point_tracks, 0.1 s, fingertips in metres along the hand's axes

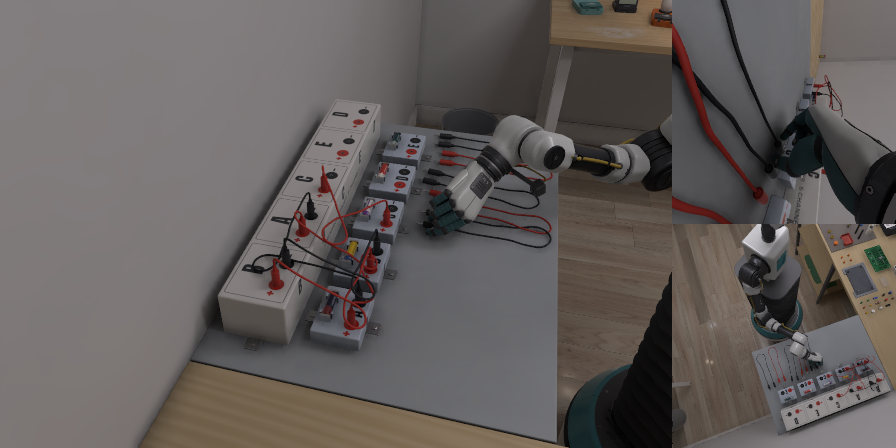R 187 0 1182, -67 43 60, -28 60 -75, 13, tips 14 27 124, 15 67 125, 6 43 74, -10 40 66, -22 40 59. Base. Camera 1576, -2 -78 -63
0: (483.6, 194.1, 1.110)
1: (433.9, 217.8, 1.195)
2: (431.1, 228.4, 1.170)
3 thumb: (0.014, 0.027, 0.124)
4 index: (0.015, 0.067, 0.125)
5 middle: (0.006, 0.043, 0.074)
6 ring: (-0.010, 0.040, 0.066)
7 little: (-0.022, 0.040, 0.059)
base: (0.000, 0.000, 0.000)

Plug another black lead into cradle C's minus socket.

0: (483.3, 195.1, 1.112)
1: (433.6, 219.9, 1.194)
2: (431.3, 228.4, 1.174)
3 thumb: (0.015, 0.032, 0.124)
4 index: (0.015, 0.062, 0.125)
